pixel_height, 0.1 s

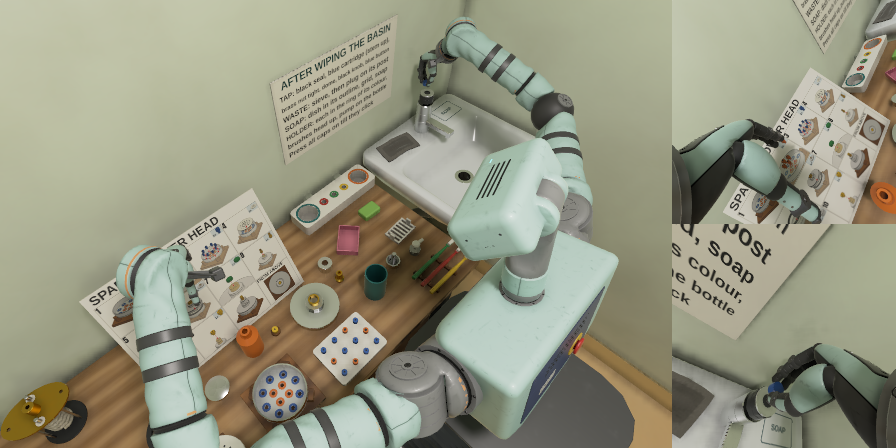R 243 708 1055, 0 100 -1, -40 1 92, 11, tips 13 28 104, 20 51 105, 6 52 105. L -296 654 371, 0 100 0, 40 0 -92, 81, tips 13 10 103, 18 -89 104, 3 -90 105. Base. Camera 968, -3 80 60, 100 4 0

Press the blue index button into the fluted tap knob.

R427078259501500500489t502511496i499495498m500495498 L189277314 B500500500
